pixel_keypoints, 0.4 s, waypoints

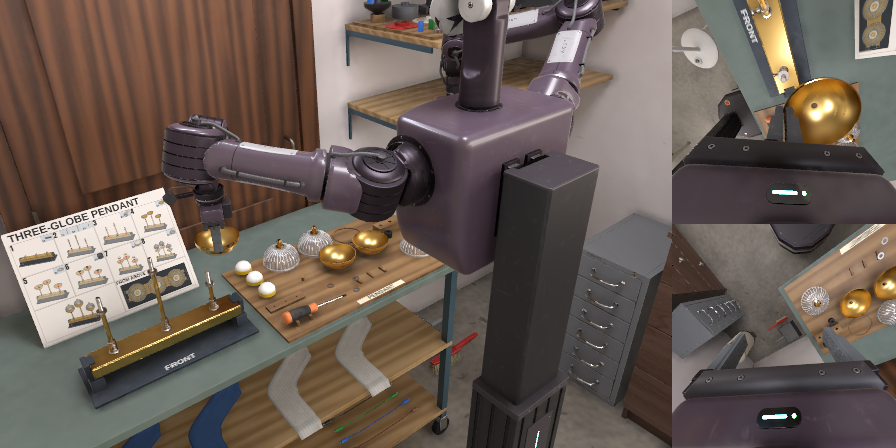R 343 -239 1548, 11 88 46, -99 15 -6, 110. L -281 52 1321, 4 87 49, -23 -47 85, 3. Base. Camera 933, -4 -87 -49

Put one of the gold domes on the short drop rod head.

R620308500643366500598376500 L364480472373545472373551476 B500500500
